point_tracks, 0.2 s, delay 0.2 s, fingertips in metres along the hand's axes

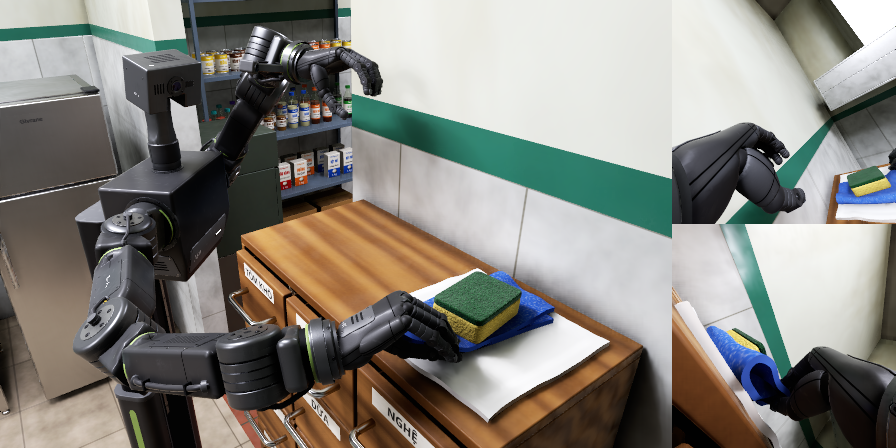R 118 126 527, 90 41 12, 43 -89 -15, 0, tips 12 31 105, 18 43 106, 3 36 104, -10 38 102, -24 40 92. L 28 -179 730, 48 85 -21, -66 51 55, 40, tips 13 -13 104, 18 -65 105, 3 -66 106, -11 -66 102, -24 -67 92. Camera 382, -2 -90 -44
0: (343.9, 298.6, 0.512)
1: (442.9, 352.0, 0.528)
2: (451.7, 335.6, 0.525)
3 thumb: (0.012, 0.031, 0.105)
4 index: (0.018, 0.043, 0.106)
5 middle: (0.003, 0.036, 0.104)
6 ring: (-0.010, 0.038, 0.102)
7 little: (-0.024, 0.040, 0.092)
10: (314.6, 35.5, 0.755)
11: (340.3, 112.4, 0.746)
12: (368.4, 85.8, 0.713)
13 thumb: (0.013, -0.013, 0.104)
14 index: (0.018, -0.065, 0.105)
15 middle: (0.003, -0.066, 0.106)
16 ring: (-0.011, -0.066, 0.102)
17 little: (-0.024, -0.067, 0.092)

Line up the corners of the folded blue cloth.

0: (342.4, 298.7, 0.509)
1: (441.9, 352.3, 0.525)
2: (450.8, 335.9, 0.522)
3 thumb: (0.013, 0.045, 0.100)
4 index: (0.016, 0.033, 0.102)
5 middle: (0.004, 0.034, 0.103)
7 little: (-0.023, 0.040, 0.092)
10: (314.7, 35.4, 0.755)
11: (340.3, 112.4, 0.746)
12: (368.6, 85.7, 0.713)
14 index: (0.017, -0.065, 0.105)
15 middle: (0.003, -0.065, 0.105)
16 ring: (-0.011, -0.065, 0.102)
17 little: (-0.023, -0.067, 0.092)
